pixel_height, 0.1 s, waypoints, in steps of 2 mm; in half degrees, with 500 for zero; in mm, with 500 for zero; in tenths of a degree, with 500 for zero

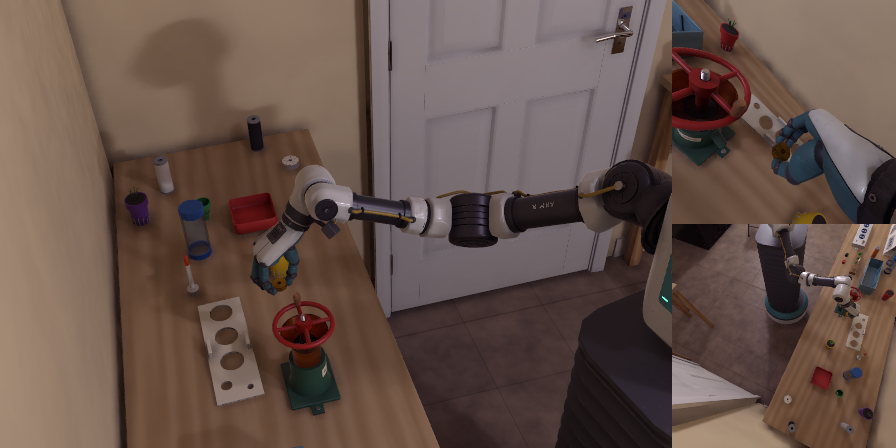R -171 1104 1133, 0 100 -1, -89 0 -45, 22, tips 15 27 124, 24 64 125, 6 65 125, -10 43 56, -22 42 51. Base. Camera 2097, -3 64 77, 100 5 0

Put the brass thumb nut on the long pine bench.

R279297469500504500485t501514496i499492498m501495498r500500500l500500500 B500500500
